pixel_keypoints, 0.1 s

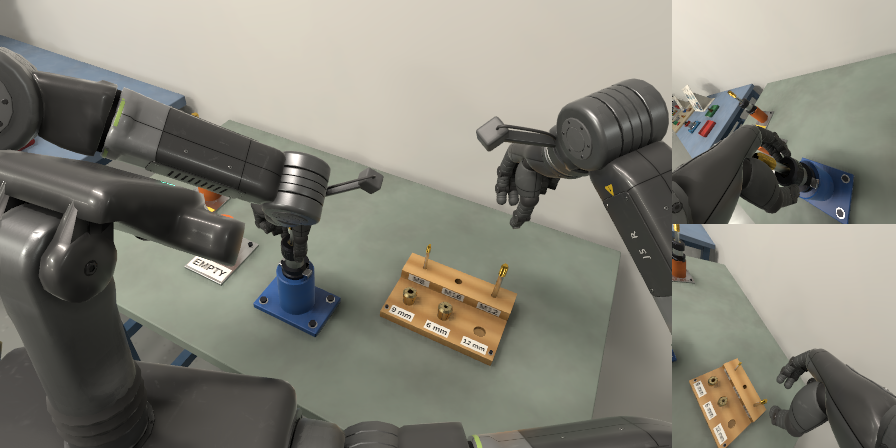R 242 -23 668, -2 73 68, 4 -68 73, 32, tips 15 23 124, 24 70 125, 6 70 126, -10 40 66, -22 39 59. L -66 29 770, -1 73 69, 32 66 -69, 38, tips 15 -20 125, 24 -72 125, 6 -73 125, -10 -41 66, -21 -39 59. Camera 710, 2 -73 -69

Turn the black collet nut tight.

R701362498678491501670457496t500500500i500500500m500500500r500500499l500500500 L453438500456545499458510498t500501500i500502500m500503500r500500499l500500499
